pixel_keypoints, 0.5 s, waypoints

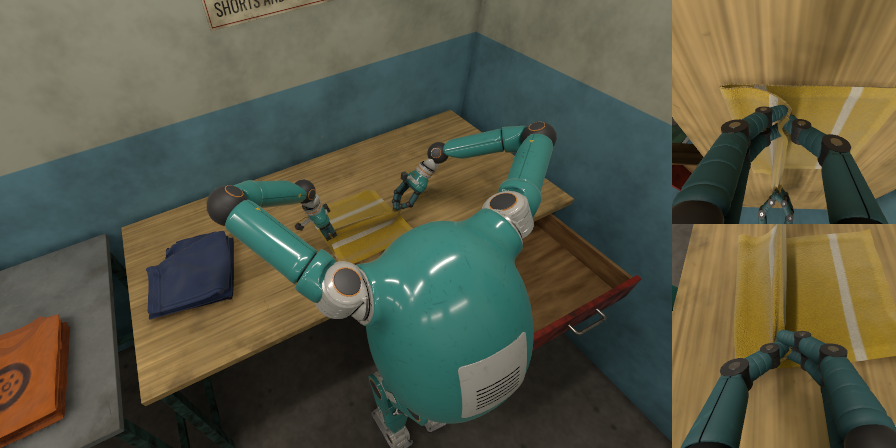R 225 -63 1375, -51 75 42, -44 -64 63, 0, tips 0 -2 145, 12 0 145, -12 9 148. L -23 33 1309, 31 55 77, -44 -64 63, 0, tips 0 6 146, 12 -4 148, -12 -5 147. Base. Camera 1871, -8 -67 -73

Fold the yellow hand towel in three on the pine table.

R590426446570471448567466449t500522486i500487493m500479490 L484479442495508446498514446t500475485i500520489m500520489 B500500500
